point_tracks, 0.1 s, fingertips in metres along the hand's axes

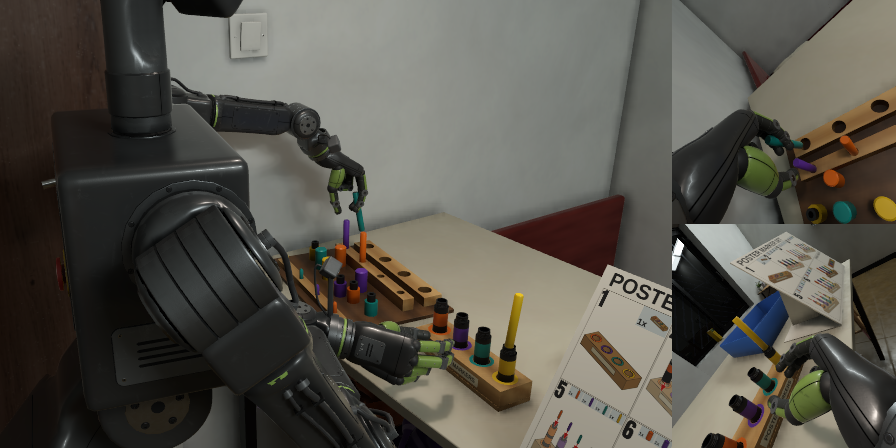R 151 181 1099, 76 7 65, 61 30 -74, 32, tips 15 23 124, 23 70 126, 6 71 126, -10 40 66, -21 39 60. L 22 -37 1541, -2 94 35, -85 17 -49, 24, tips 15 -28 124, 25 -66 125, 6 -68 125, -10 -40 66, -22 -40 60. Base. Camera 1405, 2 -93 -36
0: (377.3, 344.5, 1.021)
1: (421.4, 334.0, 1.118)
2: (445.4, 348.2, 1.080)
3 thumb: (0.015, 0.023, 0.124)
4 index: (0.023, 0.070, 0.126)
5 middle: (0.006, 0.071, 0.126)
6 ring: (-0.010, 0.040, 0.066)
7 little: (-0.021, 0.039, 0.060)
10: (346.5, 151.9, 1.499)
11: (336.4, 207.5, 1.530)
12: (353.8, 204.3, 1.552)
13 thumb: (0.015, -0.028, 0.124)
14 index: (0.025, -0.066, 0.125)
15 middle: (0.006, -0.068, 0.125)
16 ring: (-0.010, -0.040, 0.066)
17 little: (-0.022, -0.040, 0.060)
base: (0.000, 0.000, 0.000)

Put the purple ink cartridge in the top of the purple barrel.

0: (377.4, 344.6, 1.020)
1: (421.5, 334.0, 1.118)
2: (445.6, 348.3, 1.079)
10: (346.4, 155.7, 1.503)
11: (337.0, 210.8, 1.536)
12: (352.9, 207.8, 1.556)
13 thumb: (0.015, -0.028, 0.125)
14 index: (0.018, -0.068, 0.126)
15 middle: (0.010, -0.060, 0.123)
